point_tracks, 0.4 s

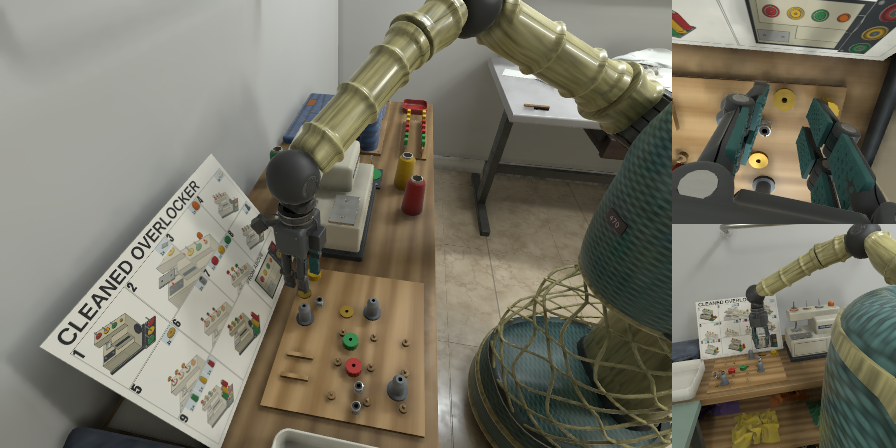R -68 98 717, 0 75 66, 40 -61 69, 39. Base. Camera 617, 0 -75 -66
0: (297.2, 227.9, 0.638)
1: (294.6, 282.5, 0.697)
2: (308.0, 261.9, 0.738)
base: (0.000, 0.000, 0.000)

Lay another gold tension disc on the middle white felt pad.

0: (298.5, 237.5, 0.655)
1: (295.9, 290.0, 0.714)
2: (308.9, 269.5, 0.755)
